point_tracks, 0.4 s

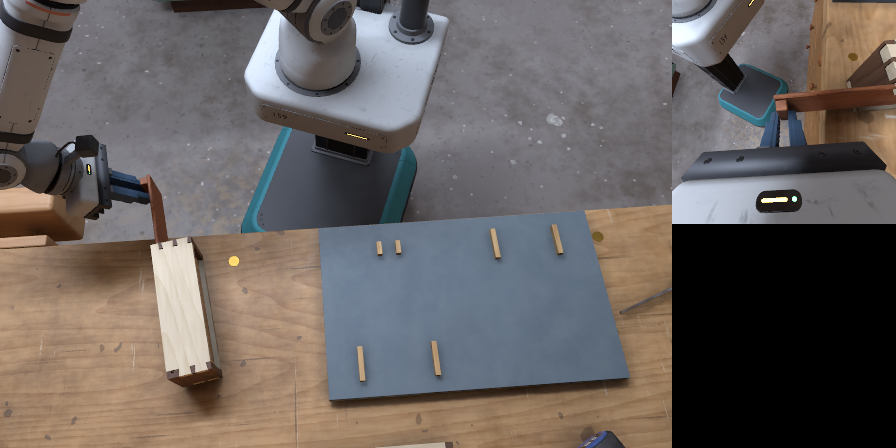R -316 -52 931, 62 17 77, 24 89 -39, 12. Camera 869, 0 -41 -91
0: (70.6, 174.2, 0.839)
1: (141.0, 183.2, 0.937)
2: (143.1, 199.8, 0.925)

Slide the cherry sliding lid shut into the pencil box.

0: (73.2, 208.8, 0.817)
1: (145.6, 217.8, 0.913)
2: (147.0, 228.9, 0.905)
